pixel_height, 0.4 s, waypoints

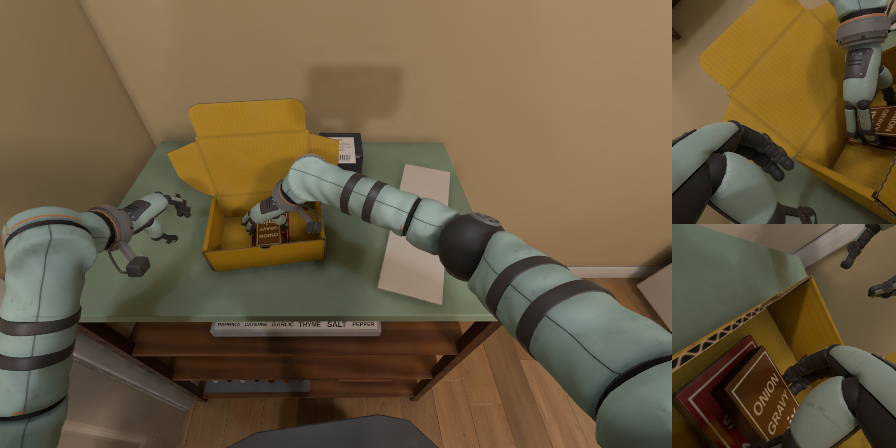R -146 517 427, -6 97 25, -99 -3 -15, 56, tips 12 5 105, 18 73 105, 4 73 105. L -287 418 354, 8 94 33, -21 34 -91, 36, tips 12 -15 104, 18 -64 105, 3 -63 105. Base. Camera 542, 1 76 65, 100 -1 0

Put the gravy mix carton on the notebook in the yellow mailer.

R268228026500500500516t501490500i500507500m500506500 L177224124500501501499t499500500i500501500m500500500 B500499500
